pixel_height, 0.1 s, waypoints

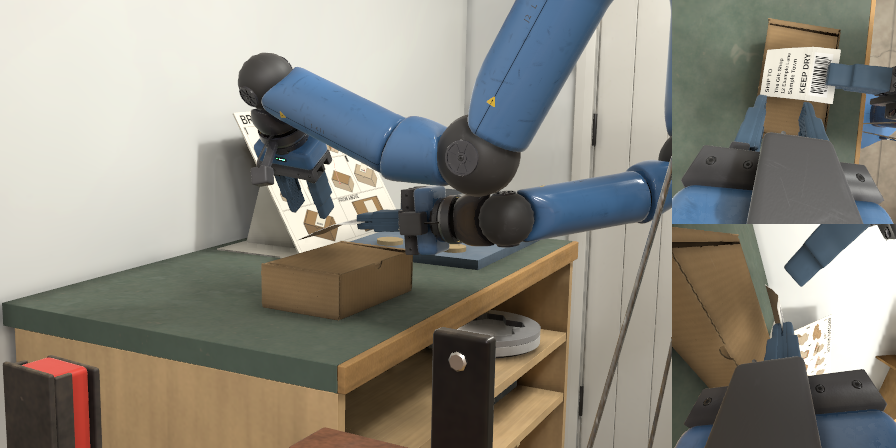R 50 244 1454, -83 11 54, -9 -99 6, 0. L -37 216 1436, 25 82 52, 84 9 -54, 42. Base. Camera 371, 0 17 99, 100 -1 0

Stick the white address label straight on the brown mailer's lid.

R370239097501501501499 L303206146 B500500500
